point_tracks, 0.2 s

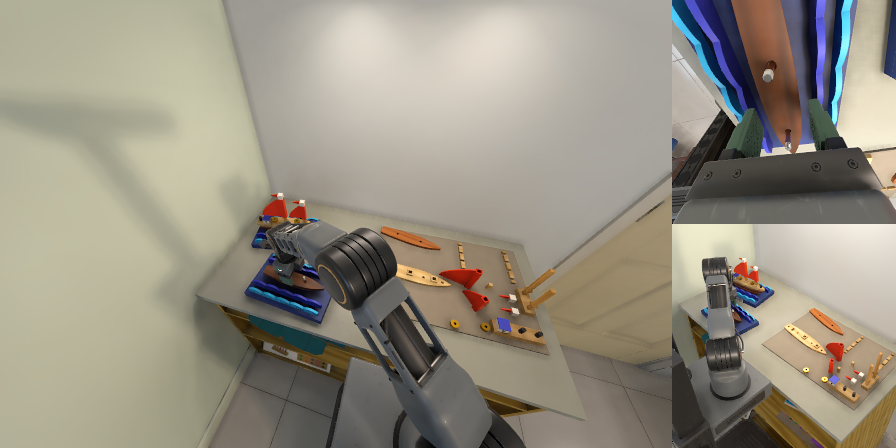R -150 166 764, 0 70 72, 34 -68 65, 57. Base. Camera 1556, 0 -70 -71
0: (285.6, 250.4, 0.678)
1: (285.7, 281.3, 0.739)
2: (296.3, 262.8, 0.789)
base: (0.000, 0.000, 0.000)

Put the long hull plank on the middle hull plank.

0: (295.3, 240.0, 0.665)
1: (293.9, 272.7, 0.725)
2: (305.0, 253.4, 0.778)
